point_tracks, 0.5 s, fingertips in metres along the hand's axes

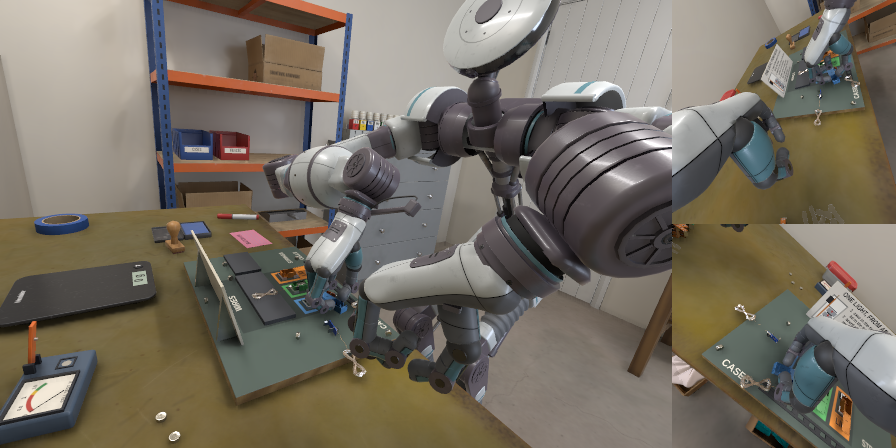R -2 151 614, 1 92 40, -74 28 -61, 3, tips 25 41 133, 27 75 135, 9 54 85. L 68 159 344, -9 95 31, 88 22 -42, 3, tips 24 -42 133, 27 -76 136, 9 -54 93. Base. Camera 357, 9 -95 -31
0: (332.8, 246.5, 0.565)
1: (338.3, 300.2, 0.621)
2: (329.2, 305.5, 0.607)
3 thumb: (0.025, 0.041, 0.133)
4 index: (0.027, 0.075, 0.135)
5 middle: (0.009, 0.054, 0.085)
10: (418.0, 270.8, 0.307)
11: (409.3, 377.4, 0.339)
12: (388.6, 368.4, 0.349)
13 thumb: (0.024, -0.042, 0.133)
14 index: (0.027, -0.076, 0.136)
15 middle: (0.009, -0.054, 0.093)
base: (0.000, 0.000, 0.000)

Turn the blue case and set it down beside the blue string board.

0: (331.8, 237.7, 0.560)
1: (337.3, 294.1, 0.611)
2: (328.5, 297.9, 0.601)
3 thumb: (0.025, 0.047, 0.131)
4 index: (0.028, 0.070, 0.133)
5 middle: (0.009, 0.054, 0.080)
10: (418.1, 270.9, 0.306)
11: (409.4, 377.4, 0.339)
12: (388.5, 368.4, 0.349)
14 index: (0.026, -0.076, 0.136)
